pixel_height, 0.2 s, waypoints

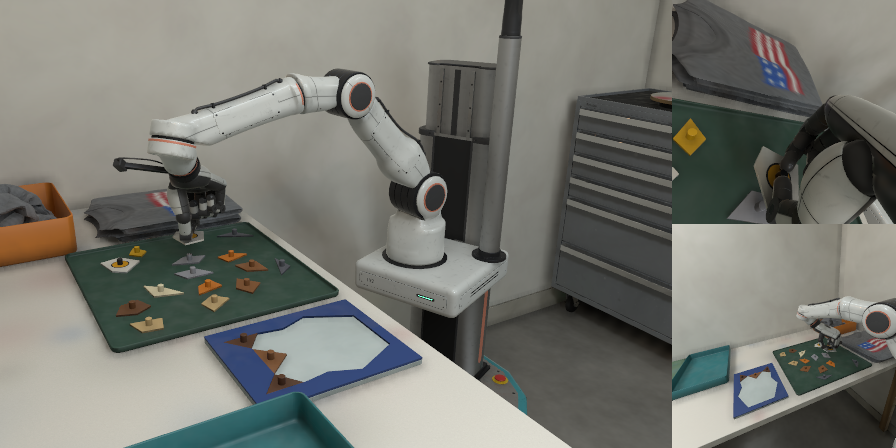R -313 524 1332, 1 100 5, 4 -5 100, 0, tips 24 51 154, 26 80 156, 9 64 91, -14 60 82, -31 59 74. Base. Camera 575, 0 35 94, 100 -1 0

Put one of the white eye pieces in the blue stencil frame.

R191248054500437501501t500502499i500499499m500499500r500499501l501500501 B500500500
